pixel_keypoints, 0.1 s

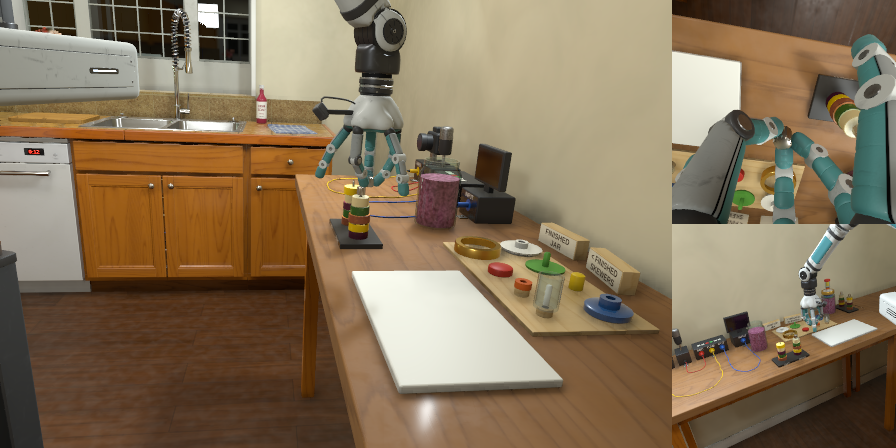R 61 -84 888, -5 95 29, 61 -20 77, 12, tips 0 -15 146, 91 -30 145, 8 10 146, -8 12 147, -89 -29 145. Camera 341, 5 -95 -30

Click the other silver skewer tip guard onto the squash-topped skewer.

R532329555525423558531422548t500511494i499501501m495492495r505490495l500500500
